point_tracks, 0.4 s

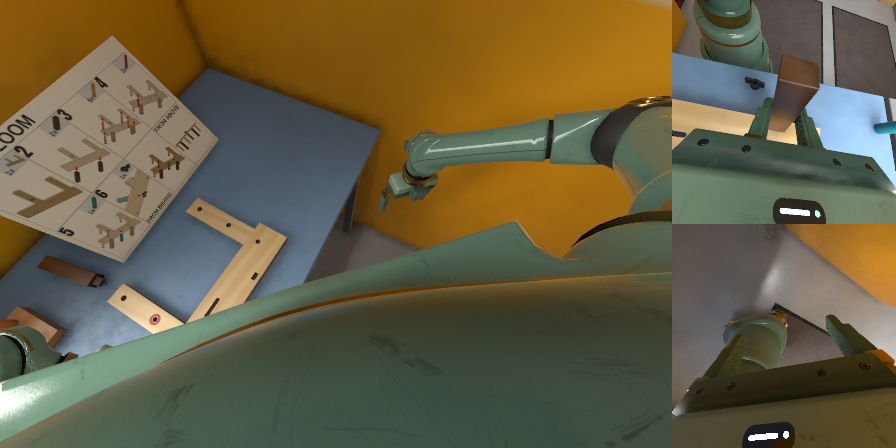R 188 -67 722, -2 40 91, 95 -28 14, 110. L -315 311 431, 61 63 48, -48 78 -40, 31. Base. Camera 627, 2 -39 -92
0: (414.0, 175.3, 0.612)
1: (380.0, 205.6, 0.712)
2: (421.8, 193.6, 0.731)
10: (70.5, 383.7, 0.373)
11: (137.4, 422.8, 0.420)
12: (160.8, 390.5, 0.441)
base: (0.000, 0.000, 0.000)

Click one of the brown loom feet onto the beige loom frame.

10: (63.0, 380.2, 0.387)
11: (132.4, 417.8, 0.427)
12: (150.6, 392.5, 0.441)
